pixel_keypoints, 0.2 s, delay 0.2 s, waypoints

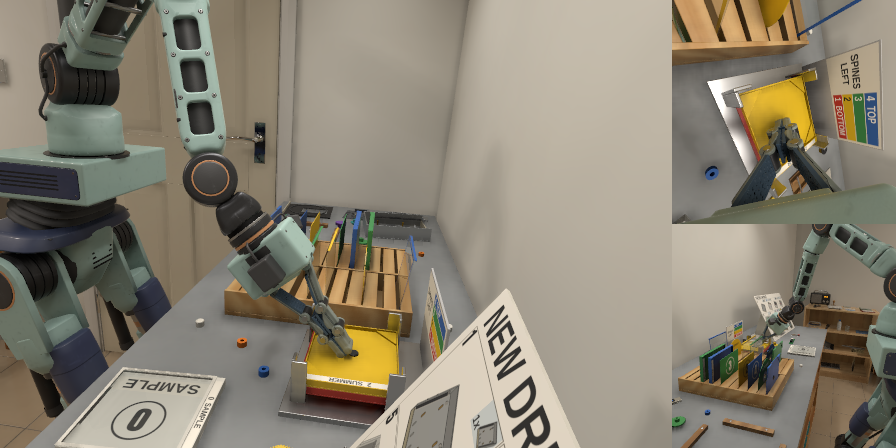R 5 165 567, 59 79 16, 79 -55 -26, 0. Base. Camera 1178, 7 -95 -29

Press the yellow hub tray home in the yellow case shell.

R452563493493671498514653490 B500500500
